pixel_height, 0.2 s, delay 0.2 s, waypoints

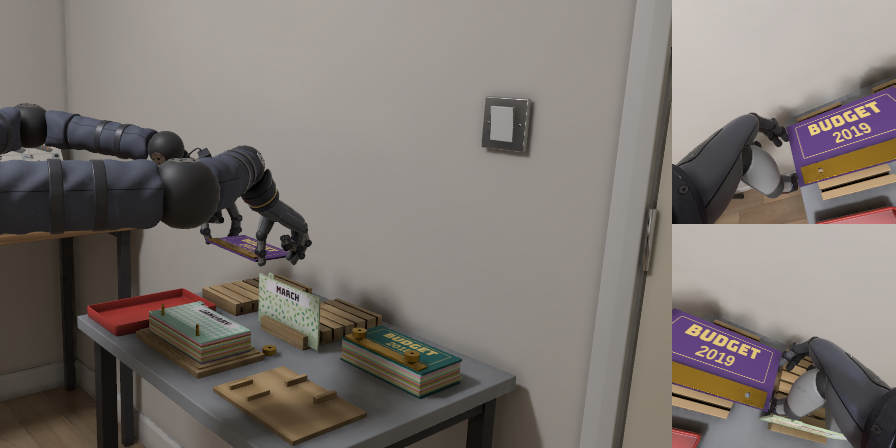R -98 355 1316, -12 98 15, 84 2 54, 50, tips 15 14 125, 24 79 126, 6 79 125, -10 40 66, -22 39 60. L -234 355 1473, 14 98 -14, -66 -1 -76, 50, tips 15 -14 124, 24 -79 125, 6 -79 125, -10 -40 66, -22 -39 60. Base. Camera 482, 1 21 98, 100 -4 0

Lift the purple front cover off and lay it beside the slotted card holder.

R278280066503499499502t514497499i503500499m500499500r500500500l500500500 L231258067500499498499t515501499i502502500m500500500r500500500l501500500 B500500499
